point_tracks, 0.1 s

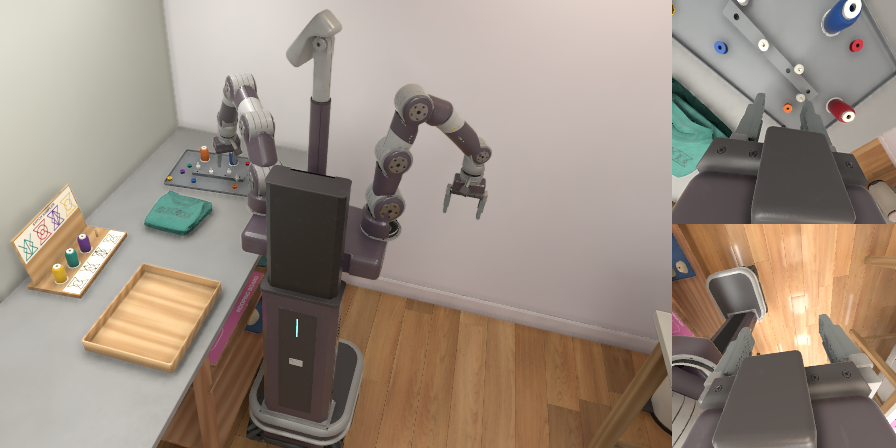R 402 -42 1744, -7 78 63, 97 20 -14, 94. L -435 -248 2173, -17 62 76, 90 -21 37, 52. Base. Camera 1316, 7 -77 -63
0: (469.2, 178.9, 1.669)
1: (443.0, 206.4, 1.753)
2: (478.8, 213.5, 1.736)
10: (226.1, 138.3, 2.081)
11: (234.4, 159.2, 2.186)
12: (216.6, 162.3, 2.159)
base: (0.000, 0.000, 0.000)

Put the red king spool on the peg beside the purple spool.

10: (239.0, 136.2, 2.100)
11: (247.9, 157.5, 2.202)
12: (230.0, 159.7, 2.181)
